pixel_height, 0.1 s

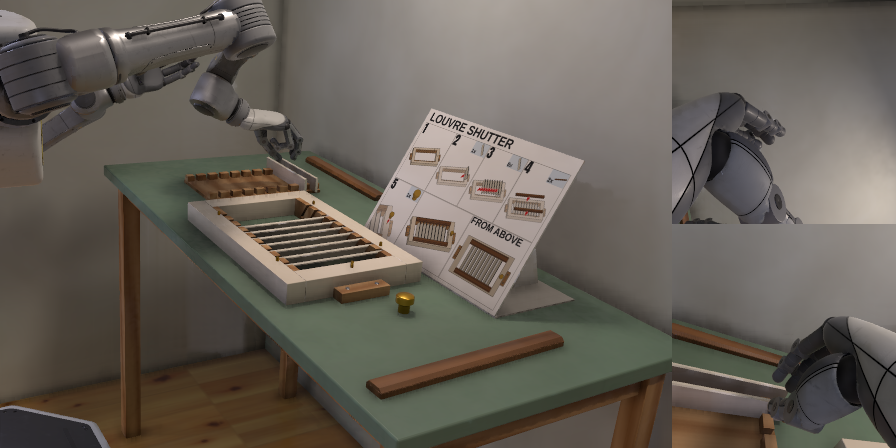R -92 485 1841, 30 91 27, 92 -35 16, 18, tips 17 43 134, 26 78 137, 6 76 137, -11 43 72. L -359 279 1902, 76 -56 -33, -45 -8 -89, 104, tips 9 10 133, 25 -112 135, 6 -113 135, -11 -113 131. Base. Camera 577, 3 33 94, 100 -8 0

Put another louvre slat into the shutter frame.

R280154083503481493499t500500500i500499500m500499500r500500501 L173054298500500500500
